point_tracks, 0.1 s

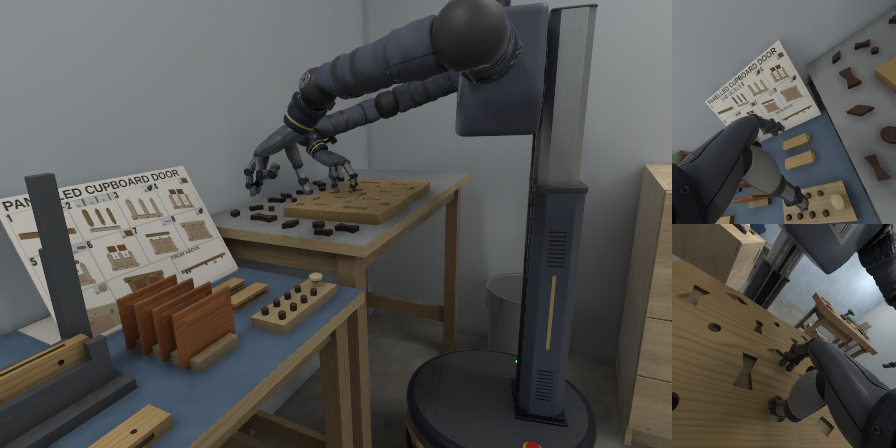R 26 -109 1318, 22 97 11, 70 -7 -71, 50, tips 16 14 124, 23 80 125, 6 79 125, -10 40 66, -21 39 60. L -116 -73 878, 5 96 27, 95 3 -30, 96, tips 15 12 123, 23 -106 124, 6 -106 125, -10 -40 69, -21 -38 65. Base. Camera 1133, -5 -96 -27
0: (335.2, 150.1, 1.305)
1: (335.6, 189.5, 1.344)
2: (351.6, 186.5, 1.293)
3: (0.016, 0.014, 0.124)
4: (0.023, 0.080, 0.125)
5: (0.006, 0.079, 0.125)
6: (-0.010, 0.040, 0.066)
7: (-0.021, 0.039, 0.060)
10: (274.0, 129.4, 0.846)
11: (305.3, 188.4, 0.861)
12: (254.4, 188.0, 0.896)
13: (0.015, 0.012, 0.123)
14: (0.023, -0.106, 0.124)
15: (0.006, -0.106, 0.125)
16: (-0.010, -0.040, 0.069)
17: (-0.021, -0.038, 0.065)
base: (0.000, 0.000, 0.000)

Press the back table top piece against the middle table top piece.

0: (335.3, 150.1, 1.306)
1: (336.0, 189.4, 1.344)
2: (351.4, 186.5, 1.295)
3: (0.018, 0.017, 0.124)
5: (0.006, 0.079, 0.126)
6: (-0.010, 0.040, 0.067)
10: (274.2, 129.4, 0.848)
11: (305.4, 188.3, 0.863)
12: (254.7, 187.9, 0.898)
13: (0.015, 0.008, 0.124)
14: (0.023, -0.099, 0.125)
15: (0.006, -0.102, 0.125)
16: (-0.010, -0.040, 0.066)
17: (-0.021, -0.039, 0.060)
